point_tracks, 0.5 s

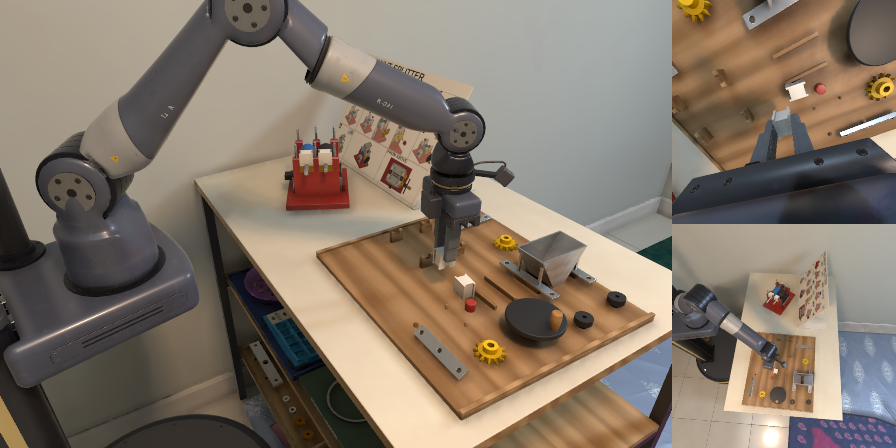R 188 44 867, 3 86 51, 32 47 -82, 22. Base. Camera 1423, -3 -86 -51
0: (450.2, 186.2, 0.806)
1: (438.3, 242.6, 0.885)
2: (450.4, 255.1, 0.850)
base: (0.000, 0.000, 0.000)

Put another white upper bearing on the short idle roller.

0: (426.6, 139.1, 0.904)
1: (421.1, 195.8, 0.974)
2: (425.2, 200.4, 0.958)
